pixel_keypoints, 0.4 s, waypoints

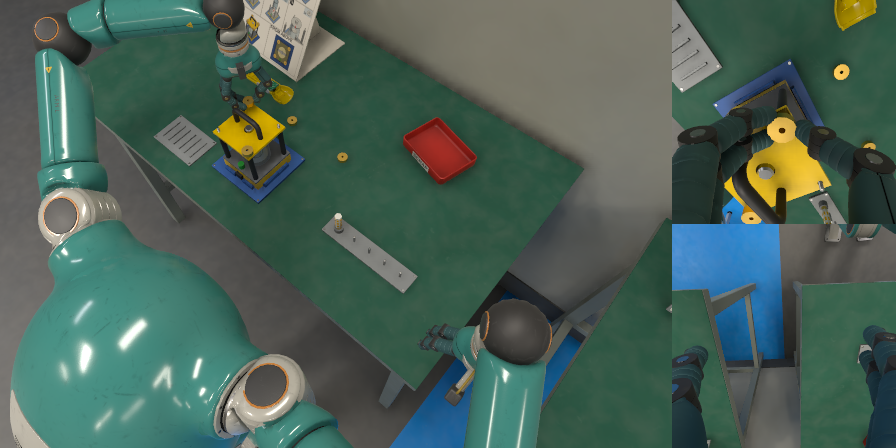R 202 223 740, 2 44 90, -76 -57 30, 126, tips 0 -75 146, 12 74 147, -12 74 147. L -192 -274 1059, 3 46 89, 96 -27 11, 14, tips 0 17 144, 12 -14 145, -12 -15 146. Base. Camera 968, -2 -46 -89

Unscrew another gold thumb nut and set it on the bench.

Ri500500500 L400247493416308493407311494t500491496i500507498m500508497 B500500500
